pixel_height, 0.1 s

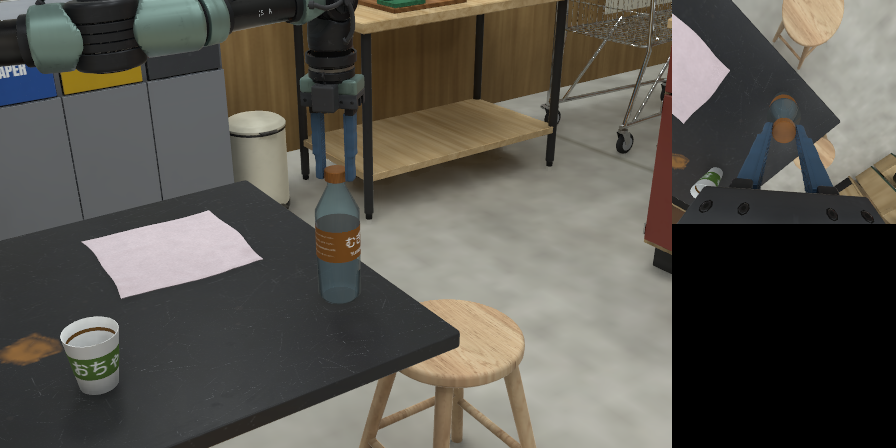R -15 434 1096, 0 100 0, 95 -1 -32, 32. Camera 640, -1 43 90, 100 3 0

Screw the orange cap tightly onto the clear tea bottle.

R334171204500500500468
